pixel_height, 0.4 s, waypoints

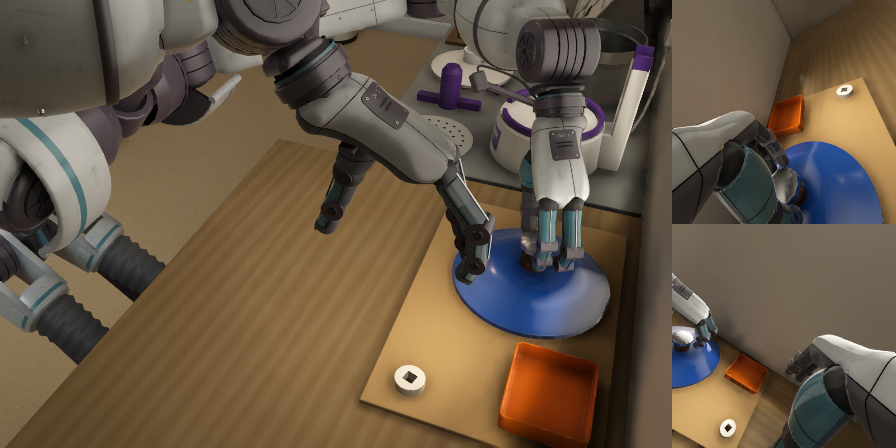R 55 408 476, 0 100 0, 93 0 -38, 119, tips 21 -14 152, 30 130 154, 6 130 155. L 272 589 676, 1 100 0, -7 0 100, 55, tips 22 -20 153, 30 -95 154, 6 -96 154. Base. Camera 676, 0 64 77, 100 1 0

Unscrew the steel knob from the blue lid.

R395235268t500500500 L538239086500579501499t500500500i500500500m500500500
